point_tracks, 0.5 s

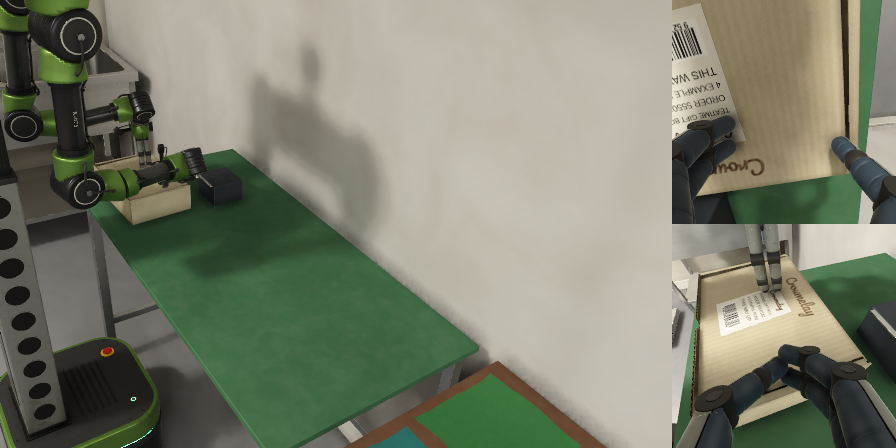R -565 -144 1940, -37 10 92, 91 -16 39, 0, tips 0 -5 145, 12 4 146, -12 3 146. L -673 -228 2116, -9 84 54, -42 -52 74, 85, tips 0 52 145, 12 -51 146, -12 -51 146. Base. Camera 1071, 9 -85 -52
0: (162.2, 170.9, 1.830)
1: (154.7, 178.2, 1.936)
2: (161.1, 177.4, 1.944)
3: (0.000, -0.005, 0.145)
4: (0.012, 0.004, 0.146)
5: (-0.012, 0.003, 0.146)
10: (138.7, 125.6, 2.051)
11: (138.8, 150.8, 2.155)
12: (144.4, 164.3, 2.077)
13: (0.000, 0.052, 0.145)
14: (0.012, -0.051, 0.146)
15: (-0.012, -0.051, 0.146)
base: (0.000, 0.000, 0.000)

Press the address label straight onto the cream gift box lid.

0: (162.6, 174.1, 1.837)
1: (155.4, 181.8, 1.944)
2: (161.9, 181.0, 1.952)
3: (0.000, -0.003, 0.144)
4: (0.012, 0.003, 0.146)
5: (-0.012, 0.002, 0.146)
10: (139.0, 126.8, 2.052)
11: (138.8, 151.6, 2.157)
12: (144.4, 165.4, 2.080)
14: (0.012, -0.051, 0.147)
15: (-0.012, -0.051, 0.147)
